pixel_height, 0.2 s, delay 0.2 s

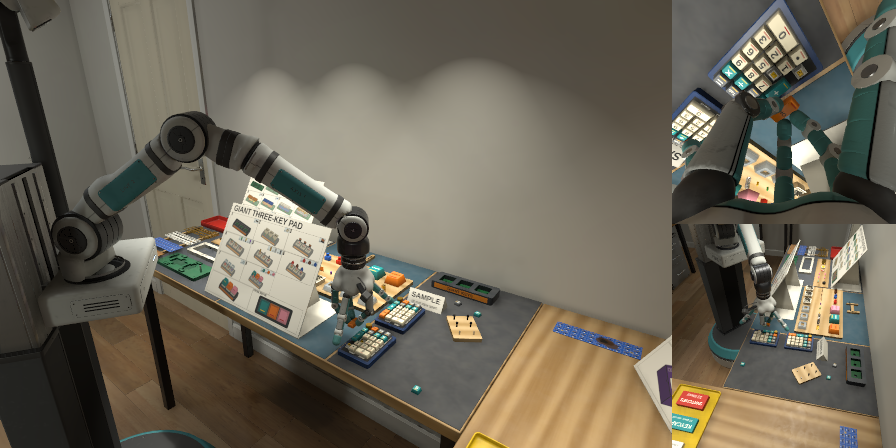R 33 568 877, 0 100 1, -76 -1 65, 14, tips 0 -15 147, 108 -35 133, 9 12 147, -9 13 147, -111 -36 131. Base. Camera 644, -1 34 94, 100 2 0

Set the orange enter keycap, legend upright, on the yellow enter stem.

R348334051499500500498t500502499i502499498m499498499r500500499l500500500
